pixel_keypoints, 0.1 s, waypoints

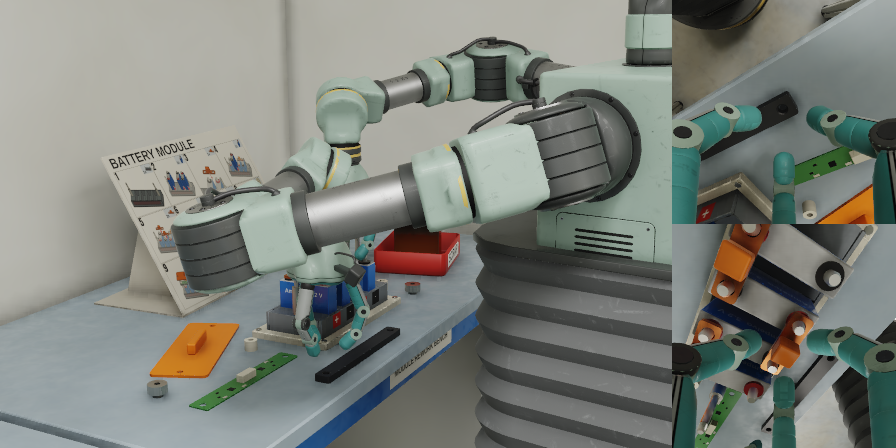R 13 49 1588, 2 97 23, 87 10 -49, 40, tips 0 -28 147, 24 14 146, -25 14 147. L -16 161 1363, 3 97 23, -50 22 -84, 40, tips 0 28 146, 24 -14 146, -24 -14 146. Base. Camera 1392, -2 -97 -23

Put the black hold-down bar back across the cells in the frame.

R510420493495525496528533490i500500500m501500500 L485547500477681501497662498t500499500i500500500m499500500 B499500500
